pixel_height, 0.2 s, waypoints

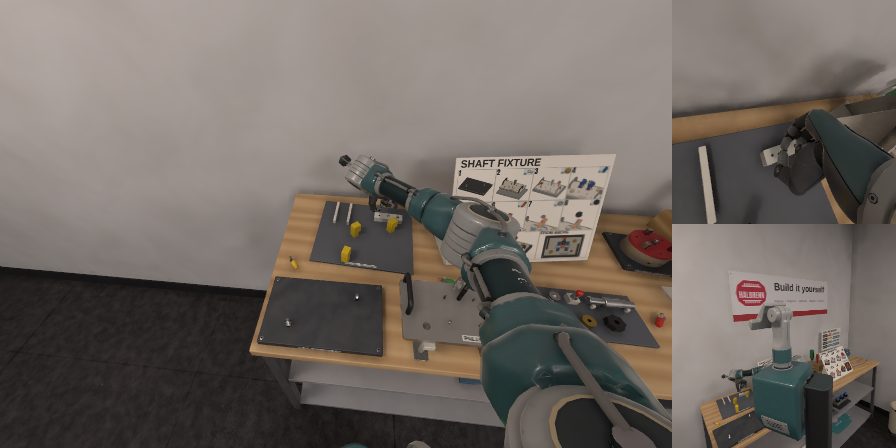R 143 608 628, 0 100 1, 82 0 57, 0, tips 17 35 106, 20 54 108, 6 45 63, -10 42 57, -22 41 51. Base. Head -20 47. Camera 662, 0 73 68, 100 0 0

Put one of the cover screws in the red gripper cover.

R380207059500500500501t500506497i501494496m500500500r499501499l500500500 B500500500
